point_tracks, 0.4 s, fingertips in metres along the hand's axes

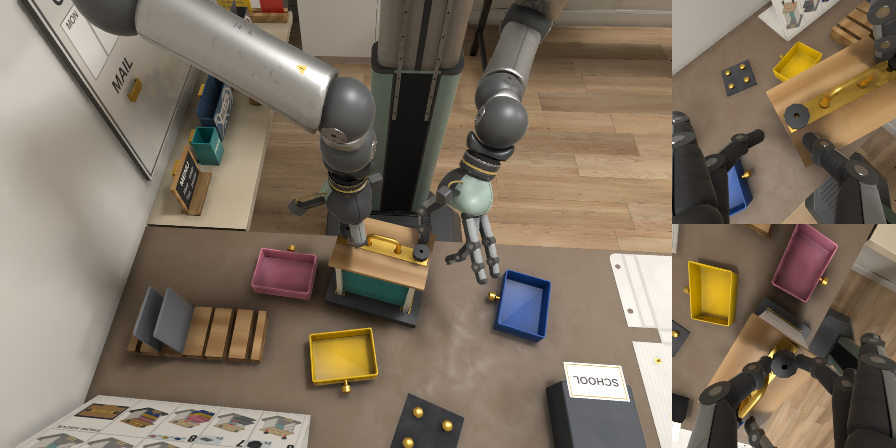R 22 10 774, 2 50 86, -39 -79 47, 22, tips 0 -20 144, 23 89 140, 0 19 146, -23 78 145. L 183 40 762, -30 84 46, -64 -53 55, 43, tips 0 31 145, 23 -102 130, 0 -30 147, -23 -102 129. Base. Camera 1661, -3 -51 -86
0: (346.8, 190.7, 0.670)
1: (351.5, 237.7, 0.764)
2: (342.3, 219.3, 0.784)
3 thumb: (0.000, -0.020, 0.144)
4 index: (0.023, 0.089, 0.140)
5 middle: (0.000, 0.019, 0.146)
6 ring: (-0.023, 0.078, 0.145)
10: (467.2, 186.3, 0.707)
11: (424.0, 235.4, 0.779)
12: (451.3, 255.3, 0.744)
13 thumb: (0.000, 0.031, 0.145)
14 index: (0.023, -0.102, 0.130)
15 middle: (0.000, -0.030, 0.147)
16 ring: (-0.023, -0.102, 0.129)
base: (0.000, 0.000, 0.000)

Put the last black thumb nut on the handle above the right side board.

0: (347.2, 192.2, 0.672)
1: (350.2, 235.6, 0.770)
2: (344.1, 223.6, 0.782)
3 thumb: (0.000, 0.002, 0.134)
5 middle: (0.000, -0.016, 0.128)
6 ring: (-0.023, 0.079, 0.144)
10: (465.4, 190.0, 0.716)
11: (422.3, 237.3, 0.792)
12: (452.4, 259.2, 0.752)
13 thumb: (0.000, 0.039, 0.147)
14 index: (0.023, -0.103, 0.128)
16 ring: (-0.023, -0.103, 0.129)
